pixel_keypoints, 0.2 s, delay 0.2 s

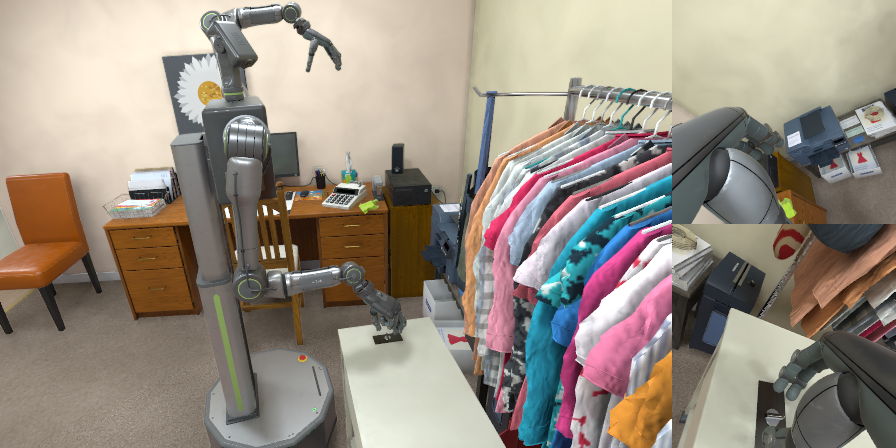R 179 362 1327, 6 92 39, 96 5 -26, 40, tips 18 27 148, 28 85 149, 7 85 149, -12 48 78, -26 47 71. L -55 -683 1661, 6 92 40, -97 15 -20, 114, tips 18 13 147, 25 -124 148, 5 -124 149, -15 -125 145, -33 -123 122. Camera 1637, -6 -92 -40

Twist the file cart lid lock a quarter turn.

R549612501543653500557655503t500505500i500497500m500497500r500500501l500500501 L485221500472268500501264500
